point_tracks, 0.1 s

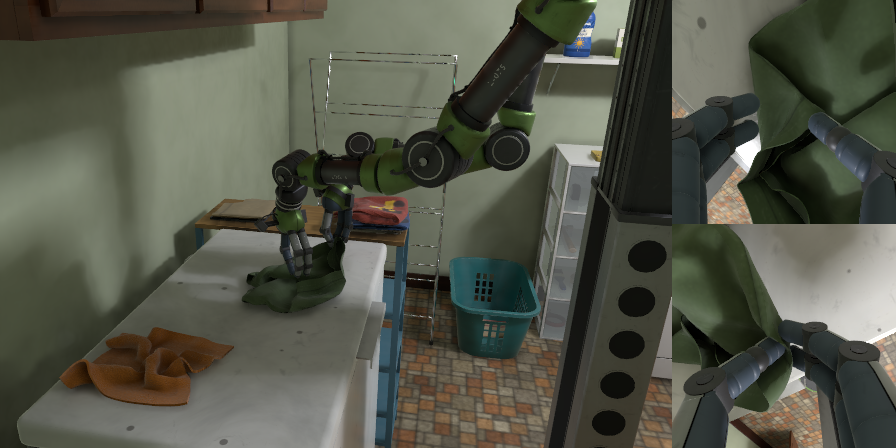R -4 45 1412, -8 95 29, 66 -17 73, 0, tips 0 -7 146, 12 4 146, -12 6 148. L -91 103 1307, 14 99 9, -47 -1 88, 37, tips 0 28 145, 12 -27 147, -12 -27 147. Base. Camera 1496, 2 -93 -36
0: (337.3, 194.5, 1.377)
1: (330.8, 241.9, 1.405)
2: (336.2, 240.3, 1.420)
3: (0.000, -0.007, 0.146)
4: (0.012, 0.004, 0.146)
5: (-0.012, 0.006, 0.148)
10: (287.8, 216.4, 1.297)
11: (290.7, 266.7, 1.332)
12: (300.8, 268.8, 1.282)
13: (0.000, 0.028, 0.145)
14: (0.012, -0.027, 0.147)
15: (-0.012, -0.027, 0.147)
base: (0.000, 0.000, 0.000)

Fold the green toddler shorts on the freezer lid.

0: (337.2, 194.5, 1.377)
1: (330.8, 241.9, 1.405)
2: (336.1, 240.3, 1.420)
3: (0.000, 0.017, 0.133)
4: (0.012, -0.012, 0.137)
5: (-0.012, -0.014, 0.137)
10: (287.1, 224.1, 1.313)
11: (290.3, 274.2, 1.344)
12: (301.6, 275.4, 1.295)
